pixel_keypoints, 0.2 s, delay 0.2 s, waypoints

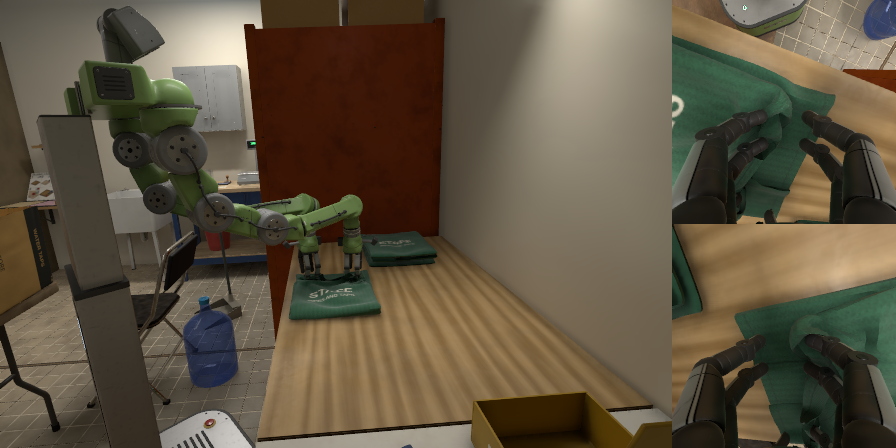R 68 170 1293, 7 90 43, -15 44 -89, 42, tips 18 -27 147, 18 31 146, -18 31 146, -18 -27 147. L -98 178 1291, 3 95 32, -35 -29 89, 38, tips 19 27 147, 18 -27 147, -18 -27 146, -18 27 147. Base. Camera 533, -5 -97 -25

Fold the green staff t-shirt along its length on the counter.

R515519498518553504516570497t500497500i500500500m500500500r500496500 L471519498471558504474570496t500503500i500496500m500496500r500503500 B500500500
